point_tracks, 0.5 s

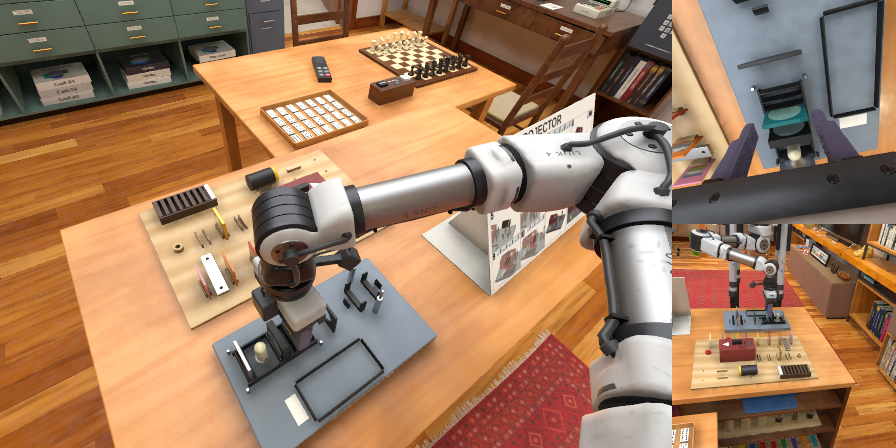R -71 151 515, -9 66 74, 58 64 -50, 63. Base. Camera 578, 9 -66 -75
0: (286.9, 279.2, 0.426)
1: (275.3, 300.9, 0.536)
2: (303.0, 343.5, 0.494)
base: (0.000, 0.000, 0.000)

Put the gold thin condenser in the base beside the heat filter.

0: (252.8, 217.5, 0.449)
1: (247.7, 249.4, 0.561)
2: (273.3, 288.1, 0.516)
